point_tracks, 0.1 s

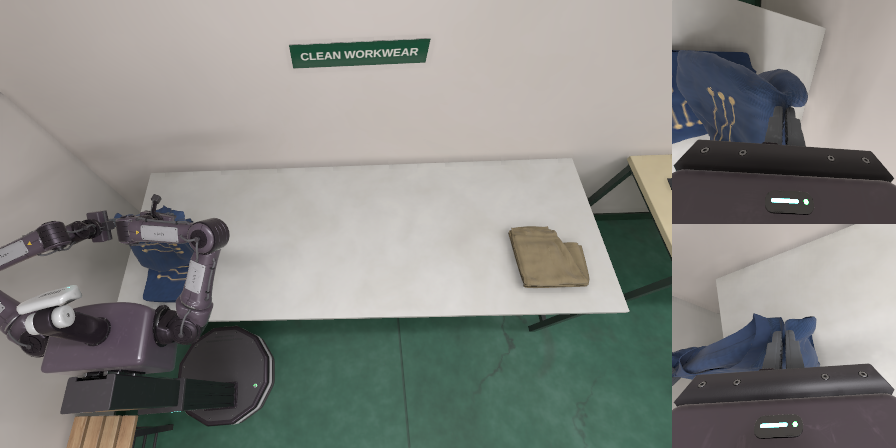R -650 -32 1372, -3 -18 98, 98 18 6, 4. L -864 -9 1389, 9 -19 98, -9 -98 -18, 4. Base. Camera 1554, -4 -44 -90
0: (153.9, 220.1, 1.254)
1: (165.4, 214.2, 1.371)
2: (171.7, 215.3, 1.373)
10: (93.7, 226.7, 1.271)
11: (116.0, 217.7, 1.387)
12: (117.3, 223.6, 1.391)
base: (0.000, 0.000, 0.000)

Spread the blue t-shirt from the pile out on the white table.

0: (148.7, 219.9, 1.221)
1: (161.0, 211.8, 1.336)
2: (166.4, 212.7, 1.338)
10: (87.3, 226.4, 1.240)
11: (110.2, 215.7, 1.353)
12: (111.5, 220.7, 1.358)
